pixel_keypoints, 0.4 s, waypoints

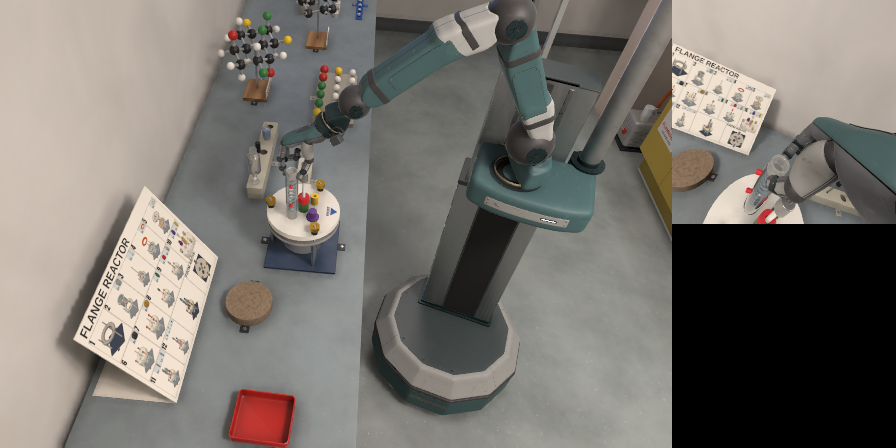R -107 -125 1277, -18 83 53, -95 -29 12, 11, tips 16 29 124, 15 64 125, 7 45 63. Base. Camera 1173, 5 -67 -74

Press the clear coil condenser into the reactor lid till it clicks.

R462350496460421497452418496t500509498i501490497m500500500
